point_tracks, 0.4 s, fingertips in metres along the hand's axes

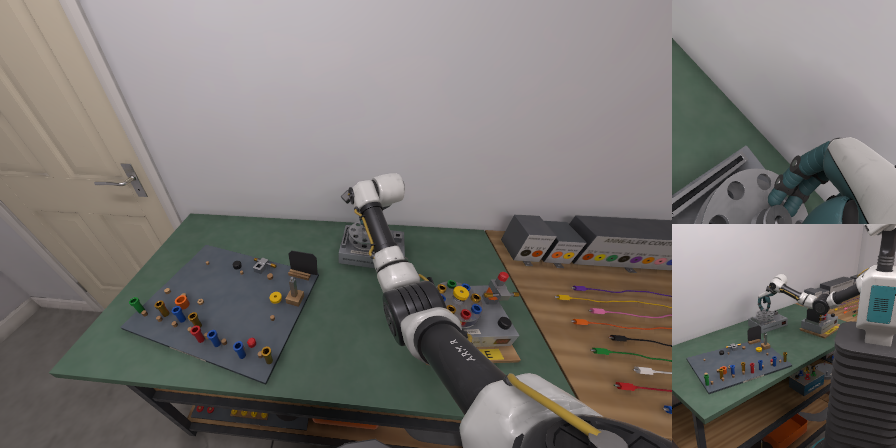R 100 1 860, 0 78 62, -15 -62 77, 21, tips 15 27 124, 24 63 125, 6 64 126, -10 43 56, -22 42 51. Base. Head -22 38. Camera 1524, 0 -78 -62
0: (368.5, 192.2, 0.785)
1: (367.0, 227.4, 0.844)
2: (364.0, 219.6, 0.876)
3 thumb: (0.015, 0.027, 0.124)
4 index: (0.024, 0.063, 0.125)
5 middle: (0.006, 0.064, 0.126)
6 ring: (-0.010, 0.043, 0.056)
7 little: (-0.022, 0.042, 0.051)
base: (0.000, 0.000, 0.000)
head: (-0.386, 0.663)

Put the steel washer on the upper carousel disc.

0: (368.0, 195.1, 0.791)
1: (366.0, 228.3, 0.856)
2: (364.1, 223.3, 0.876)
3 thumb: (0.015, 0.036, 0.122)
4 index: (0.023, 0.061, 0.125)
5 middle: (0.007, 0.059, 0.124)
7 little: (-0.021, 0.042, 0.052)
